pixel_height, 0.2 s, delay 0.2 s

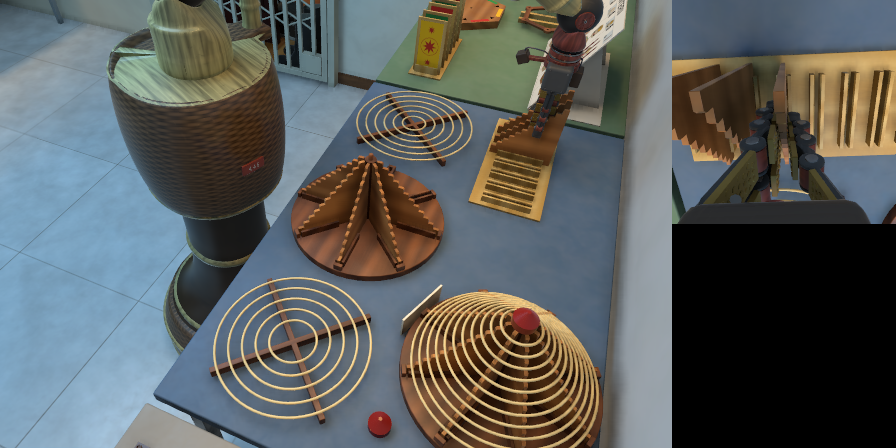R 473 722 976, 0 100 0, -40 1 -92, 5. Base. Camera 825, 0 73 68, 100 0 0

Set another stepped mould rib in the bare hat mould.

R540118131500501500495
